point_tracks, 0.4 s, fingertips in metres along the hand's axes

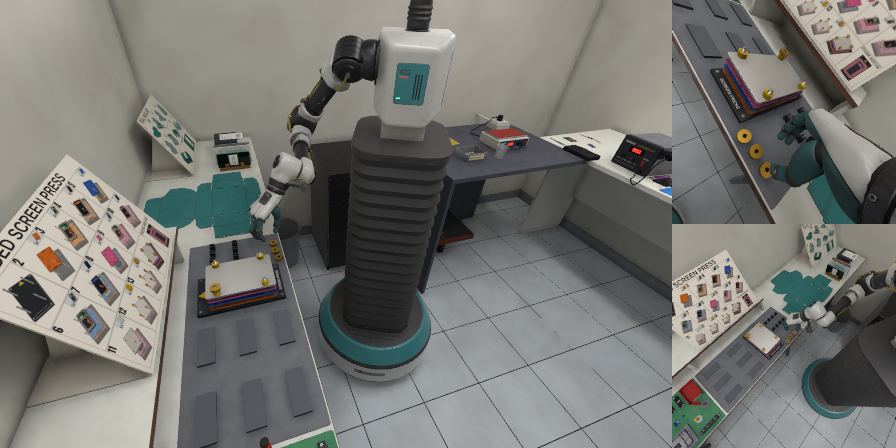R -216 30 1012, -3 81 59, -67 42 -61, 39, tips 14 20 125, 24 73 125, 6 74 125, -10 40 66, -21 39 60. Base. Camera 702, 3 -80 -60
0: (263.6, 200.7, 0.941)
1: (274.7, 228.5, 1.030)
2: (260.1, 236.6, 0.994)
3 thumb: (0.014, 0.020, 0.125)
4 index: (0.024, 0.073, 0.125)
5 middle: (0.006, 0.074, 0.125)
6 ring: (-0.010, 0.040, 0.066)
7 little: (-0.021, 0.039, 0.060)
base: (0.000, 0.000, 0.000)

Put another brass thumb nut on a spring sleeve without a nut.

0: (268.4, 204.4, 0.975)
1: (279.2, 231.2, 1.063)
2: (264.4, 238.5, 1.030)
3 thumb: (0.015, 0.020, 0.125)
4 index: (0.023, 0.074, 0.126)
7 little: (-0.021, 0.039, 0.059)
